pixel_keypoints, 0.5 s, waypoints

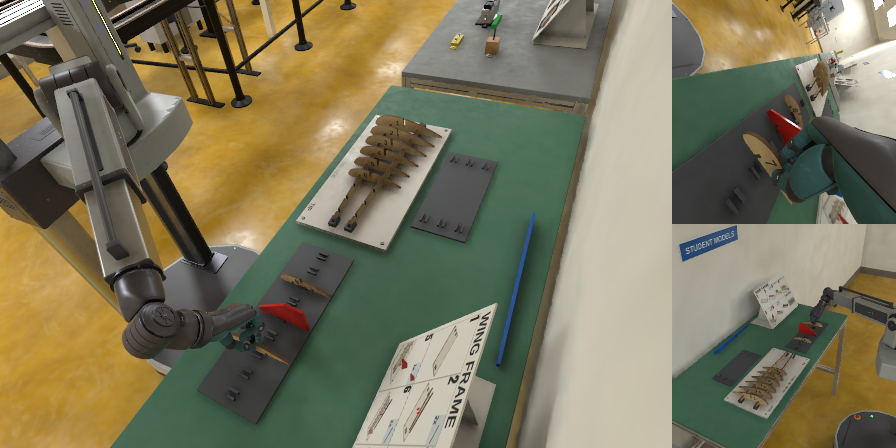R -167 238 828, 45 73 51, 39 -68 62, 1, tips 15 40 122, 23 56 121, 7 55 123, -8 30 70, -16 31 61. Base. Camera 794, -12 -67 -74

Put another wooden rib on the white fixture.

R394544486427611489430602485t501514494i499496499m498492496r500499493l500500497 B500500500
